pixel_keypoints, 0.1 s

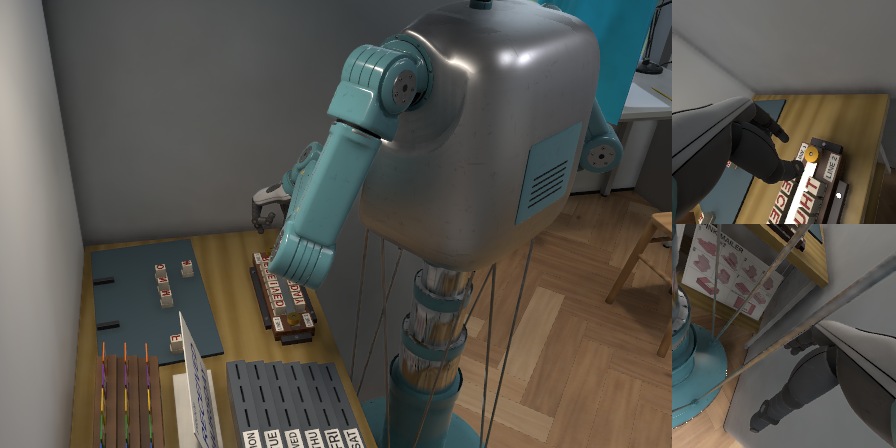R 220 49 1598, 8 85 52, -99 2 12, 96, tips 15 -12 123, 21 106 124, 4 106 125. L -141 15 1413, -7 84 53, 95 23 -23, 20, tips 16 -22 124, 15 -71 125, 6 -43 73. Base. Camera 869, 7 -85 -53

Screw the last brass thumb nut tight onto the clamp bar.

R587465500 L436423475443499479427496473t499500500i500500500m500500502 B500500500
